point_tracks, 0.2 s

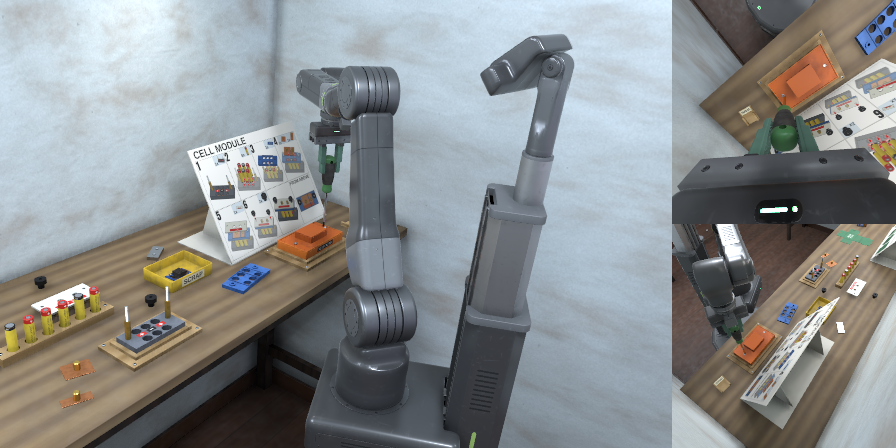R -18 -148 1655, -8 91 41, -91 10 -41, 31. Base. Camera 1587, 8 -91 -41
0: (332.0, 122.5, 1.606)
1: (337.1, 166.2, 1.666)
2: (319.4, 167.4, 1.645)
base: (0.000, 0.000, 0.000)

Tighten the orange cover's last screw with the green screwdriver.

0: (331.9, 125.2, 1.611)
1: (335.9, 170.0, 1.660)
2: (320.3, 168.3, 1.661)
